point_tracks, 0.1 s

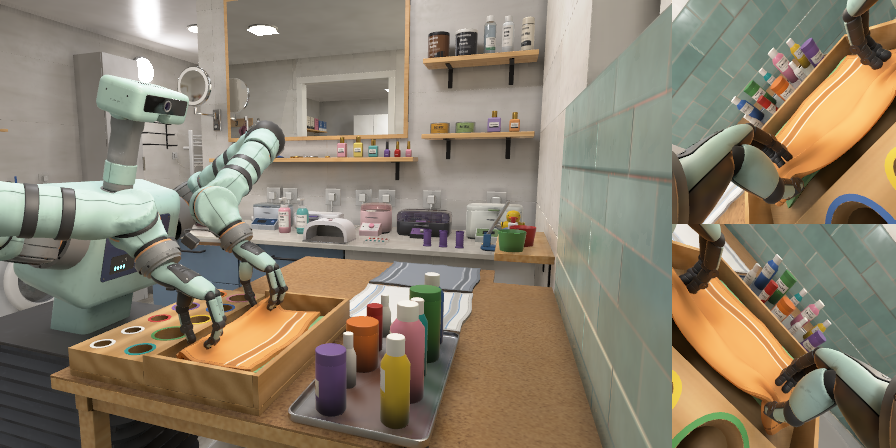R -196 165 670, 5 99 12, 93 0 -36, 22, tips 13 22 105, 18 57 105, 4 57 105. L -133 143 831, 5 99 12, -93 1 37, 22, tips 13 -22 104, 17 -57 105, 4 -57 105. Base. Camera 307, 0 -99 -14
0: (193.6, 255.5, 0.656)
1: (188.6, 335.0, 0.678)
2: (212.6, 337.6, 0.663)
3: (0.013, 0.022, 0.105)
4: (0.018, 0.057, 0.105)
5: (0.004, 0.057, 0.105)
10: (256.5, 236.6, 0.817)
11: (251.4, 301.5, 0.839)
12: (271.7, 302.8, 0.823)
13: (0.013, -0.022, 0.104)
14: (0.017, -0.057, 0.105)
15: (0.004, -0.057, 0.105)
base: (0.000, 0.000, 0.000)

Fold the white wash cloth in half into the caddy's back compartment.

0: (192.9, 240.8, 0.653)
1: (187.8, 321.2, 0.675)
2: (212.3, 323.5, 0.660)
3: (0.013, 0.020, 0.105)
4: (0.018, 0.058, 0.105)
5: (0.004, 0.058, 0.105)
10: (256.2, 224.5, 0.815)
11: (250.8, 289.8, 0.837)
12: (271.8, 290.9, 0.822)
13: (0.013, -0.020, 0.104)
14: (0.017, -0.058, 0.105)
15: (0.004, -0.059, 0.105)
